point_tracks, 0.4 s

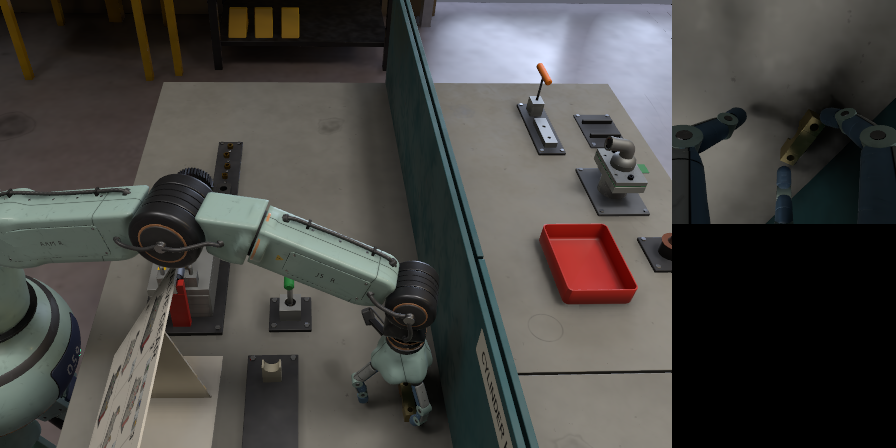R 99 285 1088, -3 74 68, 100 -3 8, 88, tips 0 -53 147, 44 26 147, -45 26 147. Base. Camera 977, 3 -73 -68
0: (401.8, 350.4, 1.007)
1: (362.4, 395.3, 1.083)
2: (426.1, 392.2, 1.092)
3: (0.000, -0.053, 0.147)
4: (0.044, 0.026, 0.147)
5: (-0.045, 0.026, 0.147)
base: (0.000, 0.000, 0.000)

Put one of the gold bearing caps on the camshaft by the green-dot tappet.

0: (400.8, 355.7, 1.015)
1: (360.6, 399.9, 1.092)
2: (426.3, 396.7, 1.101)
3: (0.000, -0.054, 0.147)
4: (0.046, 0.027, 0.147)
5: (-0.047, 0.027, 0.146)
